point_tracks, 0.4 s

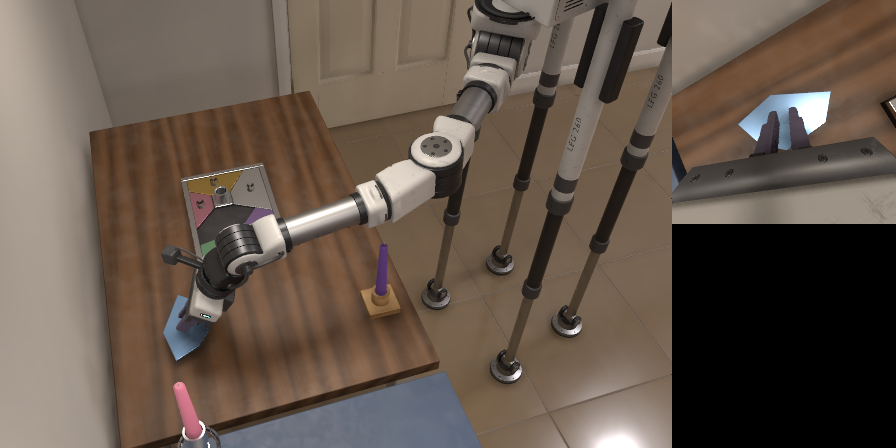R -268 170 1209, -52 58 62, -1 -73 68, 15. Base. Camera 1030, 0 -69 -73
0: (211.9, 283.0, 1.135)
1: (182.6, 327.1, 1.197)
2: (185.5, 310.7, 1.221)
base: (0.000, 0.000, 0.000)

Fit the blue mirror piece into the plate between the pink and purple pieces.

0: (214.5, 239.9, 1.147)
1: (188.2, 291.4, 1.201)
2: (186.1, 282.9, 1.214)
